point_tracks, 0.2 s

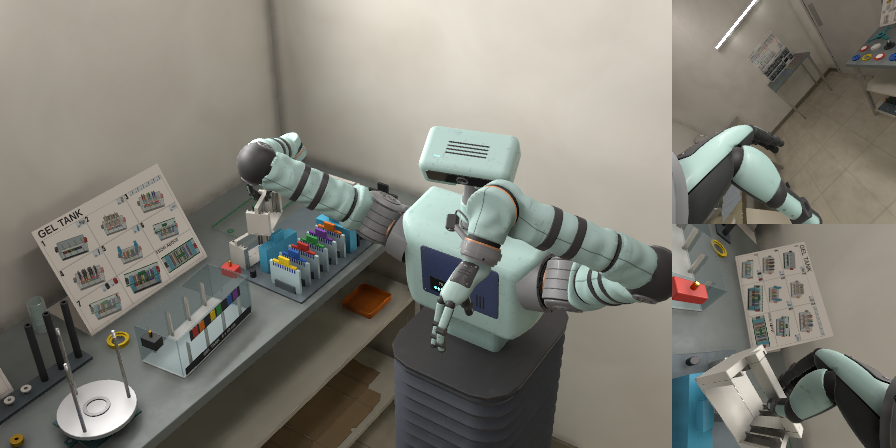R -198 -71 2217, 10 63 77, -98 -5 17, 7, tips 13 28 104, 17 48 105, 3 48 105. L 187 163 1313, 5 84 54, 60 -45 66, 81, tips 13 10 103, 18 -89 104, 3 -90 105. Base. Camera 2203, -4 -84 -54
0: (253.6, 166.3, 2.124)
1: (266.4, 197.0, 2.215)
2: (256.6, 196.5, 2.219)
3: (0.013, 0.028, 0.104)
4: (0.017, 0.048, 0.105)
5: (0.003, 0.048, 0.105)
10: (455.0, 264.0, 1.249)
11: (468.3, 309.1, 1.346)
12: (436.0, 342.8, 1.280)
13: (0.013, 0.010, 0.103)
14: (0.018, -0.089, 0.104)
15: (0.003, -0.090, 0.105)
base: (0.000, 0.000, 0.000)

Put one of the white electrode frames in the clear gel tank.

0: (244.8, 173.4, 2.083)
1: (254.5, 204.3, 2.175)
2: (247.0, 204.5, 2.176)
3: (0.014, 0.043, 0.100)
4: (0.017, 0.039, 0.102)
5: (0.003, 0.043, 0.103)
10: (455.3, 263.8, 1.249)
11: (468.5, 308.9, 1.346)
12: (436.2, 342.5, 1.280)
base: (0.000, 0.000, 0.001)
